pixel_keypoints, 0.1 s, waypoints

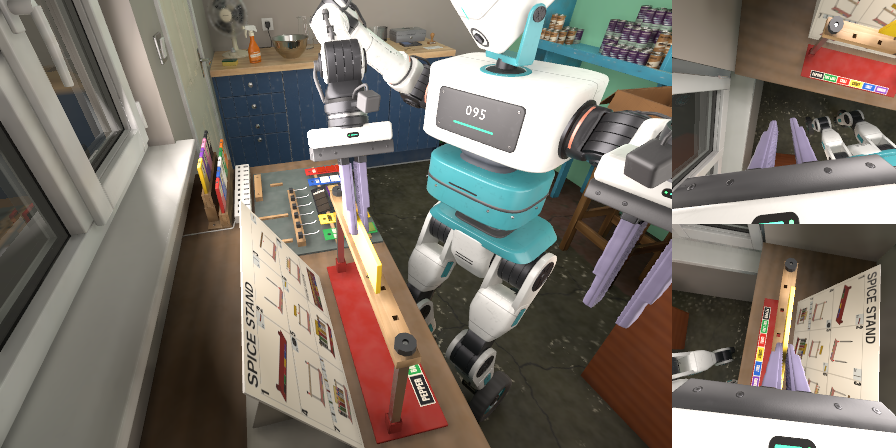R 38 3 607, 11 96 26, -98 15 -15, 7. L 311 90 400, 3 81 59, -55 -48 68, 24. Base. Camera 664, -3 -80 -60

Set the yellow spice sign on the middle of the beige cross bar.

R514401505527504505516506507 L829487500753600500795637500 B499500500
